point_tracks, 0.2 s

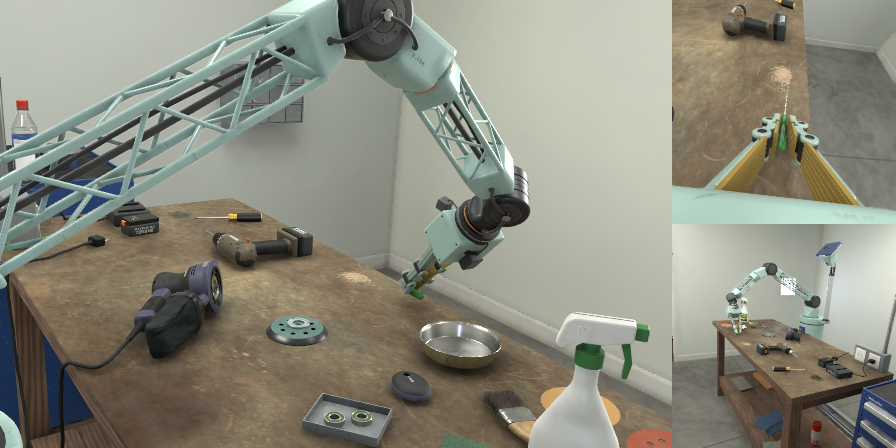R 167 126 1480, -41 52 75, 84 -11 53, 14. Base. Camera 579, 5 -96 -28
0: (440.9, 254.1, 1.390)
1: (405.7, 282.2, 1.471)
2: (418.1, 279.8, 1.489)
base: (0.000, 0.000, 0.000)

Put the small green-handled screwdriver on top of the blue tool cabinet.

0: (432.4, 233.5, 1.399)
1: (400.5, 262.5, 1.484)
2: (411.3, 260.9, 1.498)
